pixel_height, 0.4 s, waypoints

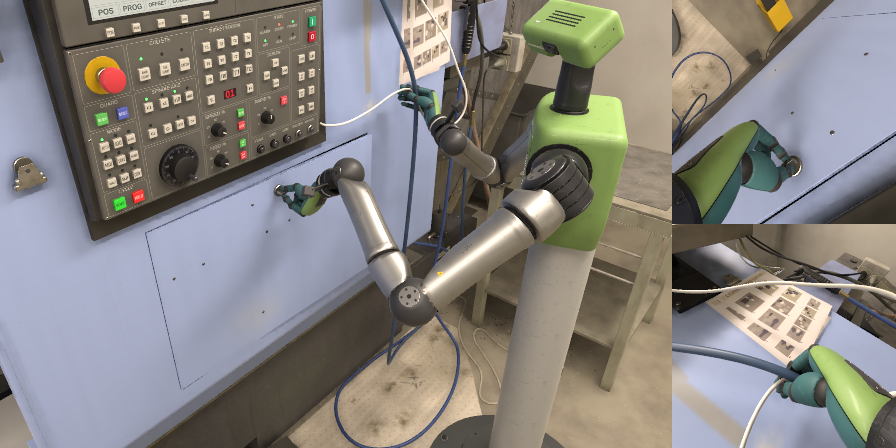R 186 484 1540, -88 -27 38, 45 -26 86, 0, tips 15 49 124, 22 54 126, 5 45 124, -12 47 122, -28 49 109. L -137 638 1220, -74 0 67, 3 -100 4, 0, tips 16 -40 124, 17 -54 125, 7 -45 63, -10 -43 56, -22 -42 51. Camera 1069, -1 51 86, 100 1 0

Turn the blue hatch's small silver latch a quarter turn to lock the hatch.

R402090585500500500500t505535479i497476489m500492495l500500500 L282190431500498500501t503465481i507535477m500500500r500500500l501500501
